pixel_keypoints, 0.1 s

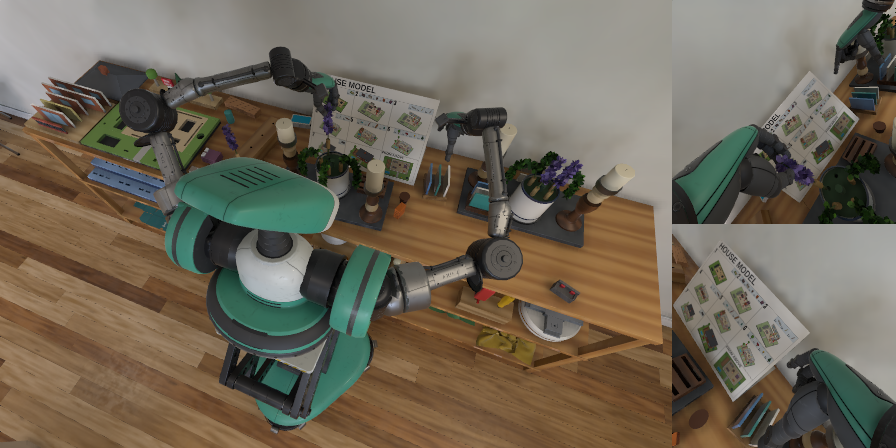R 324 -245 1029, -8 49 87, -5 -87 49, 72, tips 15 -12 123, 15 106 124, 6 43 75, -10 40 66, -21 39 60. L -29 -320 964, 5 47 88, -66 67 -32, 15, tips 17 -40 124, 22 -71 127, 3 -69 127, -10 -40 66, -22 -39 59. Base. Camera 1815, -2 -49 -87

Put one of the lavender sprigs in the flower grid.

R622331500609393502603362498t500501500i500500500m500500500r500500499l499500499 L484281506487336508491330503t500494498i500502500m500503499r500500500l500500500 B500500500
